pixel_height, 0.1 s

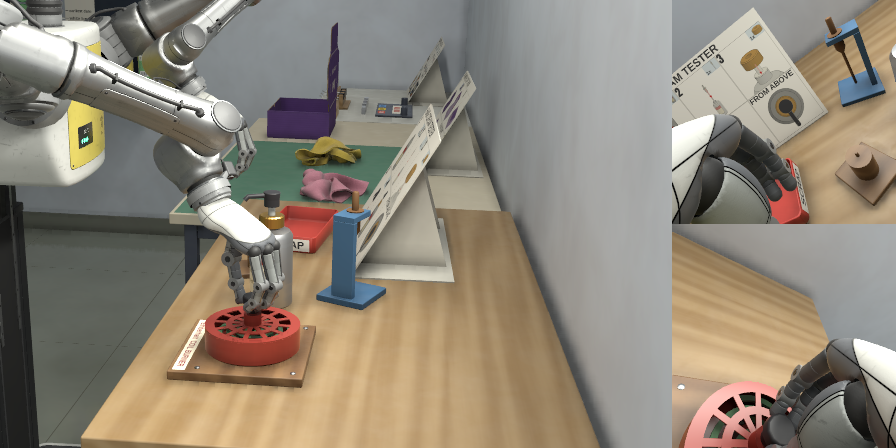R -109 484 1236, 0 100 0, 83 0 -56, 22, tips 16 32 134, 25 70 135, 6 69 134, -11 67 131. L -204 403 1702, 0 100 0, -100 0 4, 33, tips 15 -26 134, 25 -75 135, 6 -75 135, -11 -76 132. Base. Camera 577, 1 29 96, 100 -3 0

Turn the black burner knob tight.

R251296094500546500485t502524492i499486496m500494499r500499500 L223168173500500500501t500500500i500500500m500500500r500501500 B500500500
